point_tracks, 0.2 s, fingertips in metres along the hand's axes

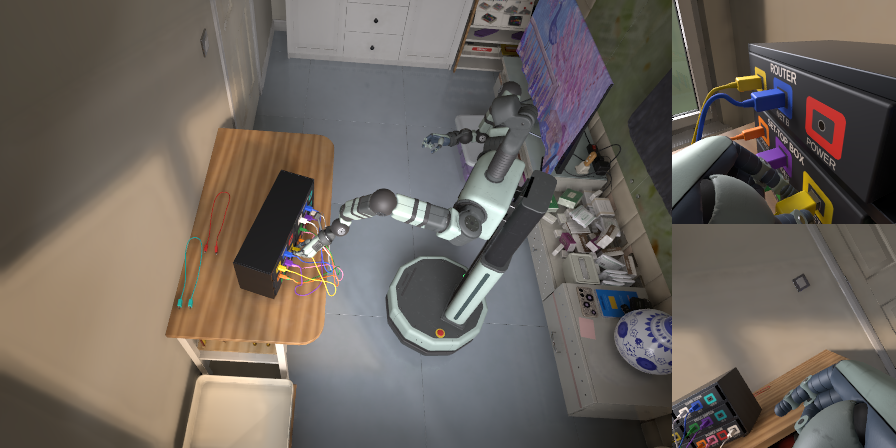R 406 -333 1979, -58 71 -39, -81 -56 19, 21, tips 13 16 104, 13 63 105, 5 37 62, -8 34 56. L -155 99 1771, -73 13 67, 37 -75 55, 3, tips 13 -29 104, 13 -51 104, 6 -37 53, -9 -36 47. Base. Camera 1658, 5 -55 -83
0: (440.9, 130.1, 2.025)
1: (431.4, 149.9, 1.975)
2: (423.4, 144.9, 1.983)
3 thumb: (0.013, 0.016, 0.104)
4 index: (0.013, 0.063, 0.105)
5 middle: (0.005, 0.037, 0.062)
6 ring: (-0.008, 0.034, 0.056)
10: (317.1, 245.4, 1.691)
11: (296.8, 245.9, 1.777)
12: (294.3, 250.4, 1.765)
13 thumb: (0.013, -0.029, 0.104)
14 index: (0.013, -0.051, 0.104)
15 middle: (0.006, -0.037, 0.053)
16 ring: (-0.009, -0.036, 0.047)
base: (0.000, 0.000, 0.000)

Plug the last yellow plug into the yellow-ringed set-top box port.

0: (440.5, 130.1, 2.026)
1: (431.0, 149.8, 1.976)
2: (423.1, 144.9, 1.983)
4 index: (0.012, 0.063, 0.105)
5 middle: (0.005, 0.037, 0.061)
6 ring: (-0.008, 0.034, 0.055)
10: (315.6, 244.9, 1.694)
11: (295.3, 245.5, 1.780)
12: (293.1, 249.4, 1.769)
13 thumb: (0.017, -0.054, 0.092)
14 index: (0.019, -0.023, 0.091)
base: (0.000, 0.000, -0.001)
